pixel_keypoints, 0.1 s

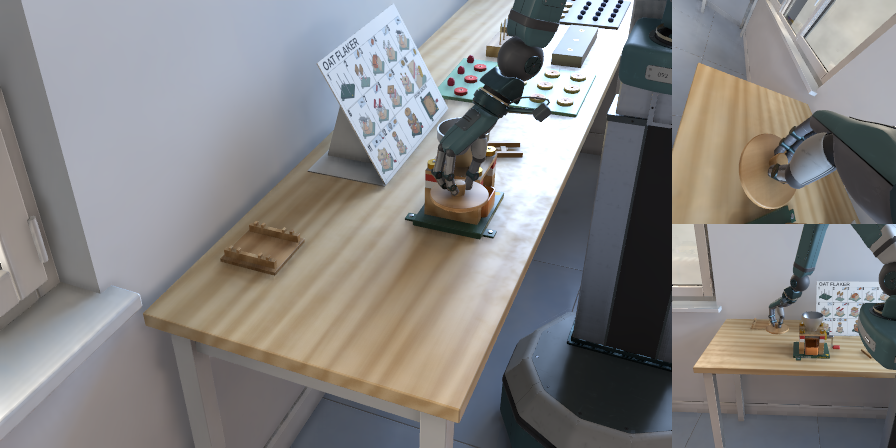R 220 -69 1354, 4 84 54, -92 24 -31, 13, tips 15 32 124, 21 61 125, 4 60 125. Base. Camera 849, -5 -84 -54

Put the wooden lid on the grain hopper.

R626300495628393493617396497t501516495i499490497m501493498 B500500500
